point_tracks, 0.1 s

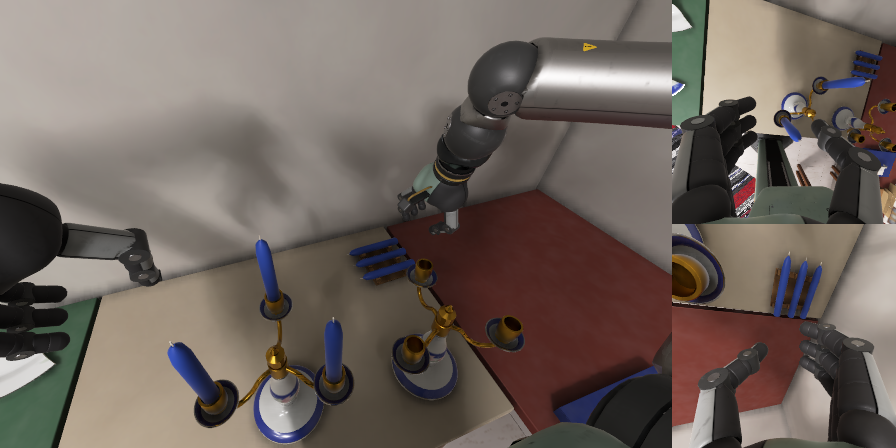R 181 -11 595, -2 49 87, -60 -70 38, 36, tips 0 -28 145, 23 27 146, 0 26 147, -23 26 147. L -214 63 260, 1 48 88, 89 -40 21, 64, tips 0 42 145, 23 -40 147, 0 -40 147, -23 -40 147. Base. Camera 620, 0 -75 -66
0: (443.9, 181.2, 0.490)
1: (433.6, 227.2, 0.584)
2: (413.8, 208.1, 0.606)
3: (0.000, -0.028, 0.145)
4: (0.023, 0.027, 0.146)
5: (0.000, 0.026, 0.147)
6: (-0.023, 0.026, 0.147)
10: (-69.0, 232.6, 0.155)
11: (144.4, 272.7, 0.269)
12: (44.2, 315.3, 0.252)
13: (0.000, 0.042, 0.145)
14: (0.023, -0.040, 0.147)
15: (0.000, -0.040, 0.147)
16: (-0.023, -0.040, 0.147)
base: (0.000, 0.000, 0.000)

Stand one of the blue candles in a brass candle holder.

0: (443.4, 182.1, 0.498)
1: (432.4, 225.2, 0.595)
2: (413.4, 206.1, 0.615)
4: (0.023, 0.027, 0.147)
10: (-69.8, 232.8, 0.155)
11: (144.1, 272.6, 0.269)
12: (43.9, 315.3, 0.252)
15: (0.000, -0.041, 0.147)
16: (-0.023, -0.039, 0.147)
